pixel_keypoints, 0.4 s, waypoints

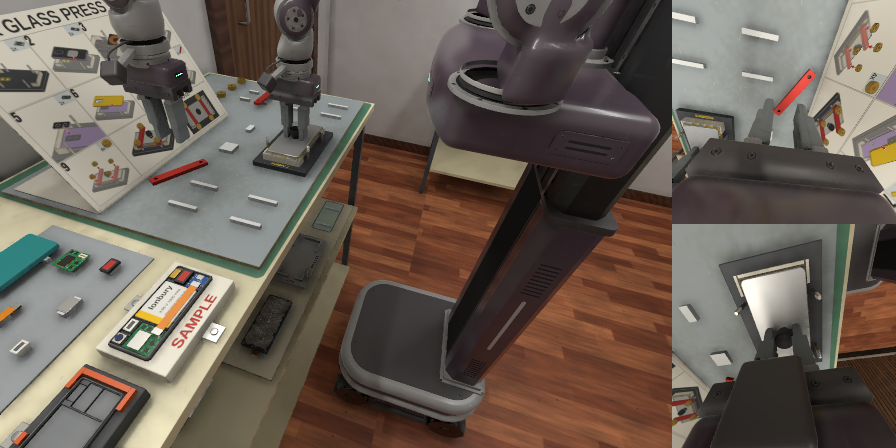R -89 -204 737, -7 73 68, 95 25 -18, 25. L -297 -167 603, -5 73 68, -95 -24 19, 30. Base. Camera 1253, 6 -73 -68

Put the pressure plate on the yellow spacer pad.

R458280502448359504470366502 L315257500326358499347366501 B501500500
